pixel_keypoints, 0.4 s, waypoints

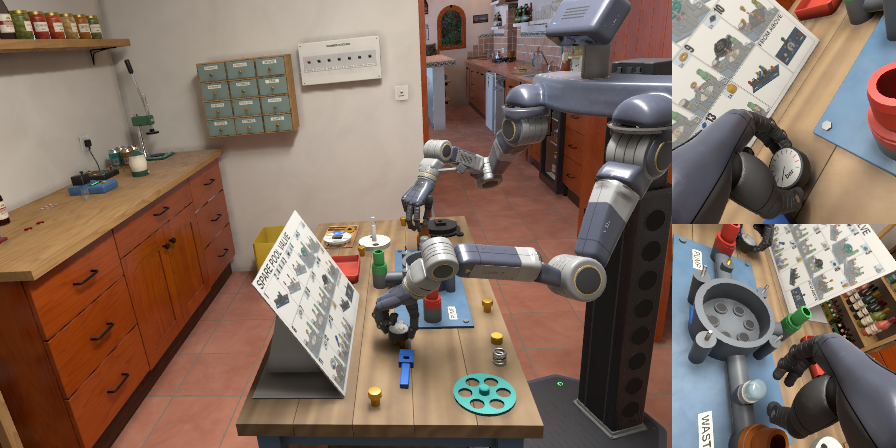R 259 4 1498, 7 93 35, -71 30 -64, 25, tips 15 26 124, 25 66 125, 6 67 125, -10 43 56, -22 42 51. L 145 244 1133, 10 94 34, 81 13 -58, 45, tips 14 -16 124, 23 -76 126, 6 -77 125, -10 -40 66, -21 -39 60. Base. Camera 659, -10 -93 -34

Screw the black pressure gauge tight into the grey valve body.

R559427547567478543553485549t500494501i499507500m500506500r500497508l501497506 L558587499570659504552651496t501486498i500507499m500505499r500500498l501500497 B500499500
